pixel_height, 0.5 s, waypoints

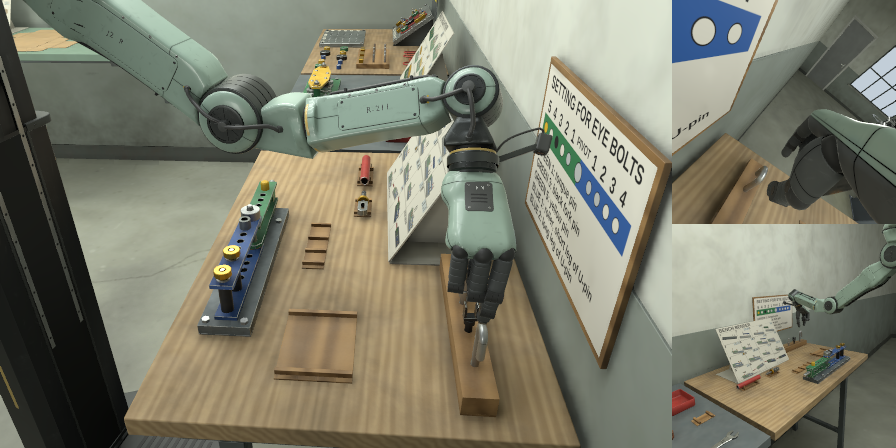R 187 454 583, 0 100 0, -9 0 -100, 28, tips 20 24 149, 20 89 150, 8 53 90, -13 48 80. Base. Camera 626, -1 50 86, 100 1 0

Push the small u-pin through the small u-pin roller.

R477310146500500500499t500500500i500500500m499500500r500499499
